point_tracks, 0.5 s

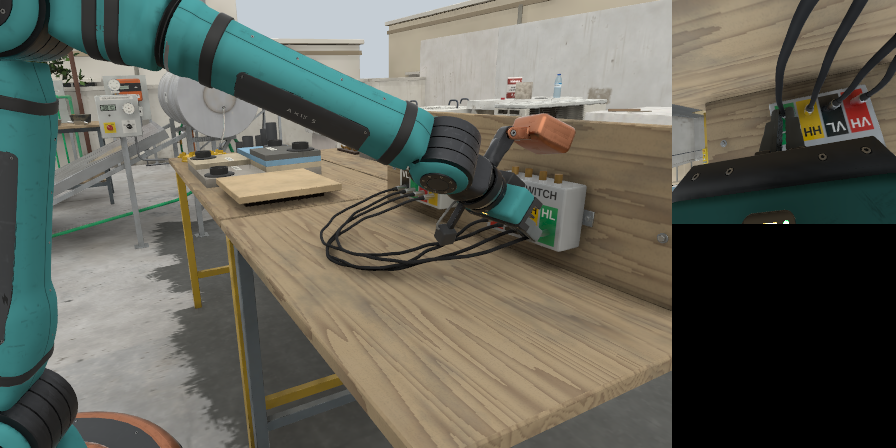R 307 12 714, 73 46 51, -45 -25 86, 7. Camera 317, -3 -95 -30
0: (486.4, 193.2, 0.653)
1: (535.1, 232.6, 0.702)
2: (521.4, 228.2, 0.725)

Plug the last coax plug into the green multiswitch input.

0: (483.6, 188.5, 0.648)
1: (537.1, 230.0, 0.691)
2: (515.2, 223.1, 0.728)
